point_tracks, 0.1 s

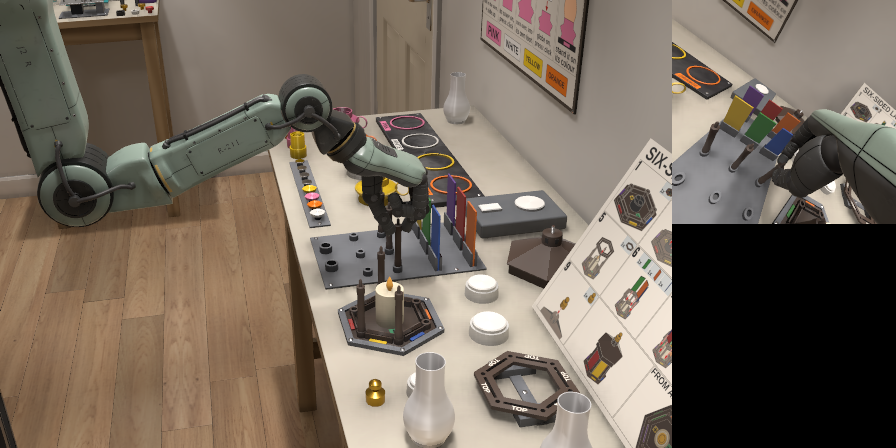R 99 0 1288, 11 87 48, 99 -14 5, 0, tips 20 43 148, 22 70 150, 8 53 89, -13 48 79. Base. Camera 1556, -3 -88 -47
0: (391.8, 154.3, 1.231)
1: (391.0, 223.9, 1.288)
2: (403.3, 222.1, 1.289)
3: (0.020, 0.043, 0.148)
4: (0.022, 0.070, 0.150)
5: (0.008, 0.053, 0.089)
6: (-0.013, 0.048, 0.079)
base: (0.000, 0.000, 0.000)

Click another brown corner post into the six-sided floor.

0: (391.8, 148.3, 1.226)
1: (391.0, 218.4, 1.283)
2: (403.4, 216.6, 1.284)
3: (0.021, 0.053, 0.146)
4: (0.023, 0.061, 0.147)
5: (0.008, 0.053, 0.085)
6: (-0.013, 0.048, 0.076)
